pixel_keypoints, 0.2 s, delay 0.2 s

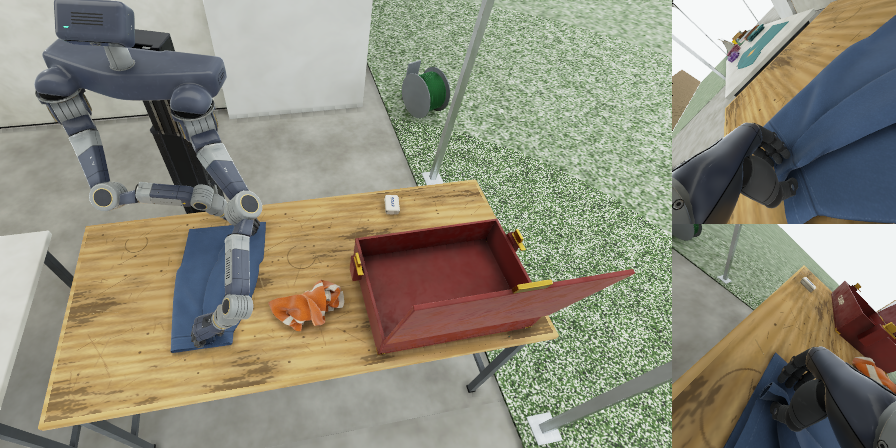R -342 12 1528, -3 60 80, 99 -11 12, 28, tips 15 25 124, 21 68 125, 4 69 125, -12 69 122, -28 71 109. L -391 346 1272, -3 61 79, 100 -3 6, 29, tips 15 -25 124, 21 -69 125, 4 -69 125, -12 -70 122, -28 -72 109. Base. Camera 1262, 3 -60 -80

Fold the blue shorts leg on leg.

R407473500403504499419501500t500492500i500508500m500508500r500508500l500508500 L370637501388660501368662501t500508500i500492500m500492500r500492500l500493500
